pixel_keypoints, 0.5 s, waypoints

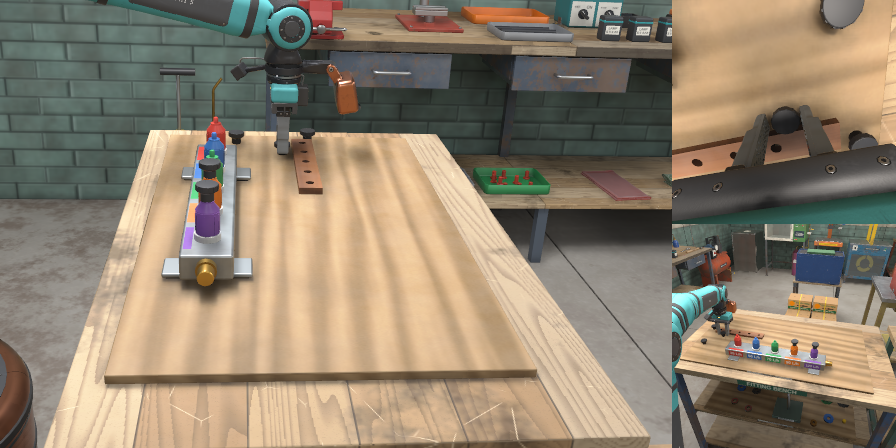R -102 -154 1585, -5 92 40, -10 -40 91, 37. Camera 525, 5 -92 -40

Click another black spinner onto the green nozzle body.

R446277493445374499444365488
